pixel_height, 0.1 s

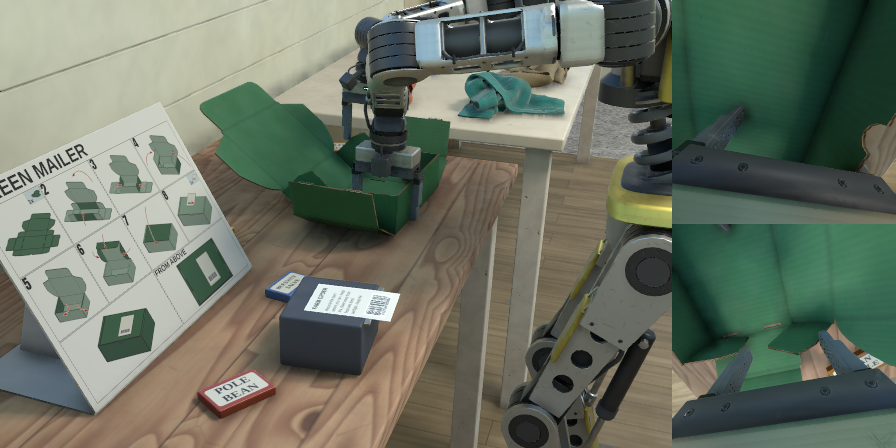R 73 519 1629, -2 100 1, -92 -2 40, 90. L 97 597 1438, 0 100 0, 91 0 -40, 102. Base. Camera 612, 0 40 92, 100 0 0

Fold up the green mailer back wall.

R380136095500500499499 L385212005498501496501 B500500500
